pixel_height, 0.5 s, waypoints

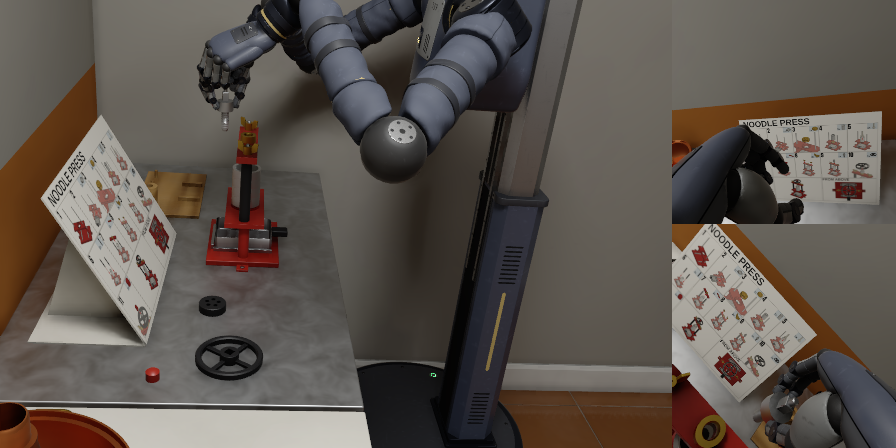R -187 430 1456, -1 100 0, -94 -1 -33, 24, tips 16 26 124, 24 67 126, 5 64 125, -10 42 56, -22 41 51. L -165 335 1230, -19 91 37, 89 0 46, 18, tips 15 -24 124, 15 -70 125, 6 -43 74, -10 -40 66, -22 -39 59. Base. Camera 738, 4 42 90, 100 -9 0

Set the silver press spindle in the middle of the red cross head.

R247100324501494499485t503541481i496475491m500480490r500501500l501499501 L221085403500500500501t501500500i500500500m500500500r500500499l500500499 B500500501
